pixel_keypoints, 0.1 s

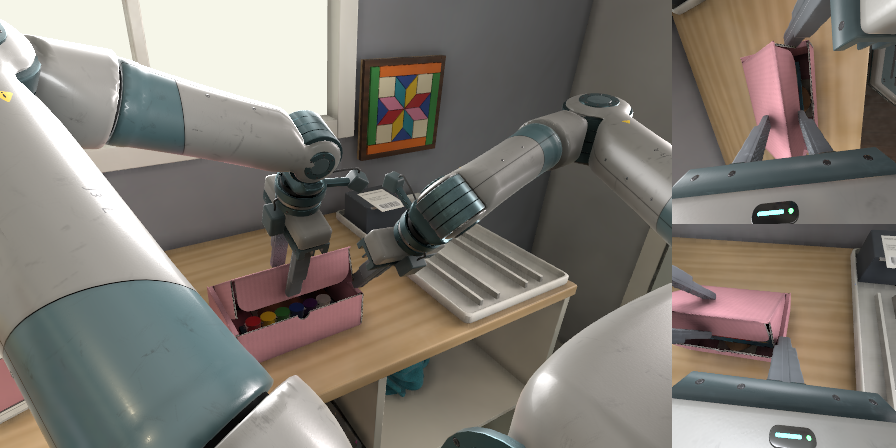R 42 99 797, -43 47 77, 84 -11 54, 0. L -83 82 733, -18 69 70, 46 69 -55, 52. Base. Camera 534, 1 -89 -46

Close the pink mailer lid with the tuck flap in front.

R557544506517588504527584507 L463530493458615513442565499 B500500500
